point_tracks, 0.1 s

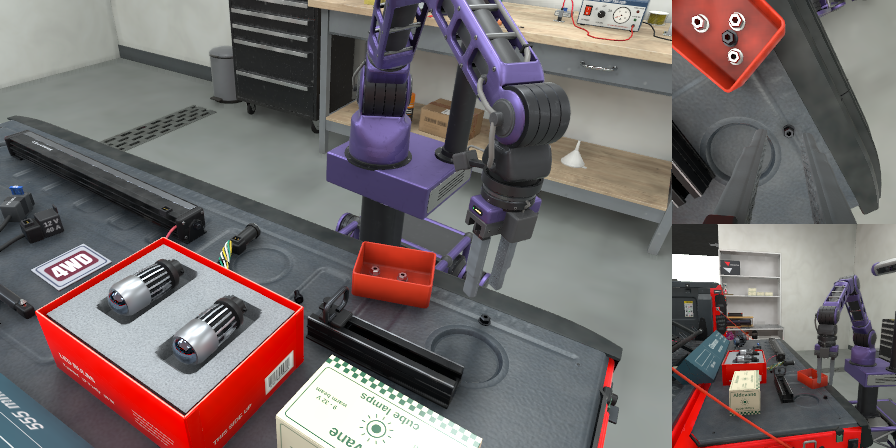R 204 82 689, -4 83 56, 92 -19 35, 32. Camera 1376, 3 -83 -55
0: (502.6, 208.6, 0.622)
1: (467.4, 286.8, 0.680)
2: (498.2, 278.0, 0.698)

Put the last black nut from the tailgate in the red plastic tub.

0: (509.5, 222.0, 0.627)
1: (474.2, 298.9, 0.684)
2: (504.6, 289.8, 0.702)
